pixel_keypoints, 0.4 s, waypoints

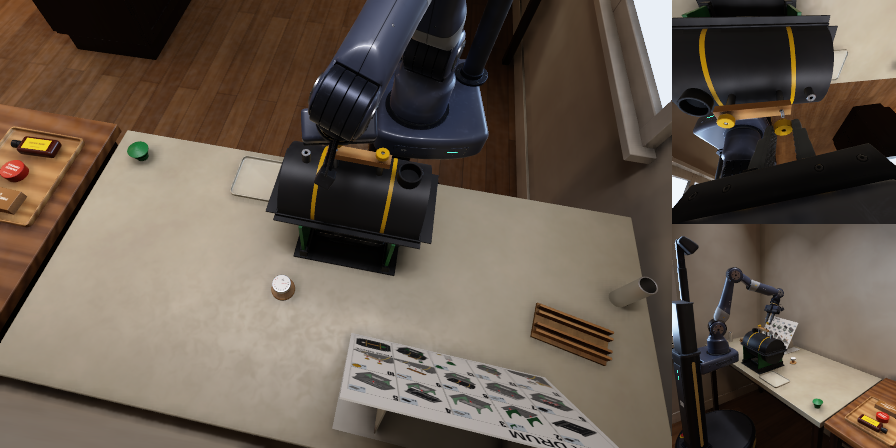R 1 -151 677, -4 -4 100, -100 4 -3, 25. Base. Camera 1630, 1 -47 -88

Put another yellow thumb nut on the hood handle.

R502345515505368512494368513 B500500500
